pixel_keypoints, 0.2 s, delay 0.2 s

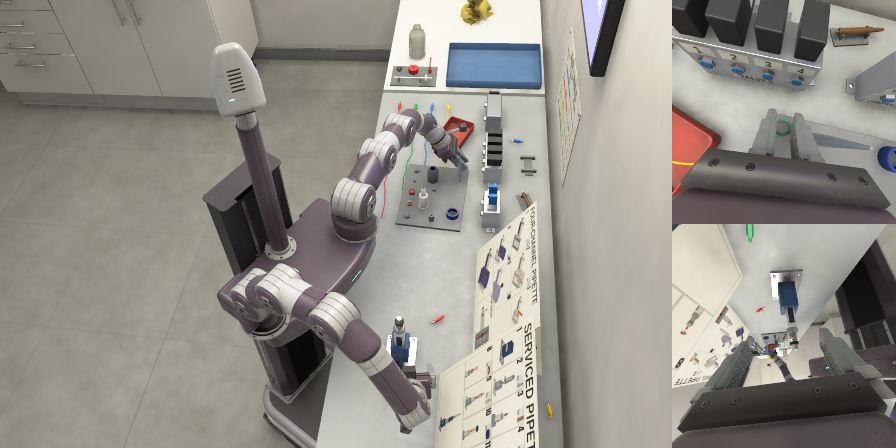R 182 369 1605, 7 -16 99, -99 7 8, 94. L 453 -214 2271, 67 55 50, -16 77 -62, 23. Base. Camera 1707, -10 -64 -76

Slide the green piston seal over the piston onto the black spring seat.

R573747500 L605375500624411501624401498 B500500500
